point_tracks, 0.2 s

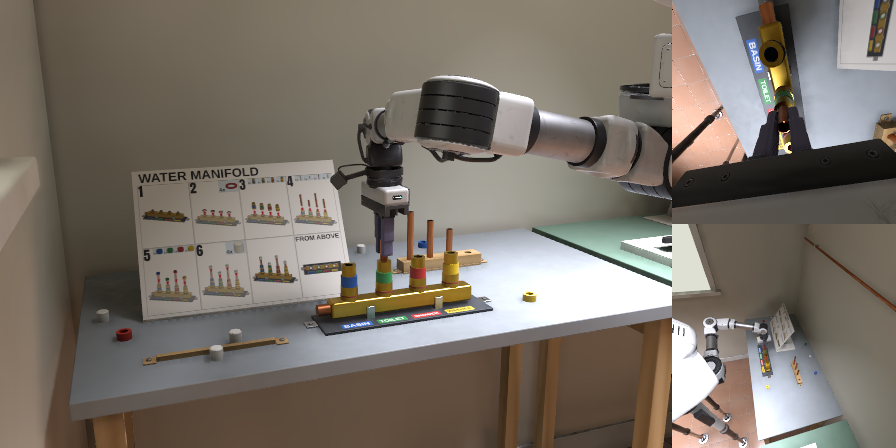R 90 44 1214, 2 97 24, -34 -22 91, 14. Base. Camera 1292, -2 -97 -24
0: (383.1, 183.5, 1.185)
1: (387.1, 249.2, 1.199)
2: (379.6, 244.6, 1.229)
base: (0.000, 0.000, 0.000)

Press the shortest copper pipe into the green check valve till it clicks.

0: (383.1, 182.4, 1.184)
1: (389.2, 249.4, 1.190)
2: (377.6, 242.4, 1.237)
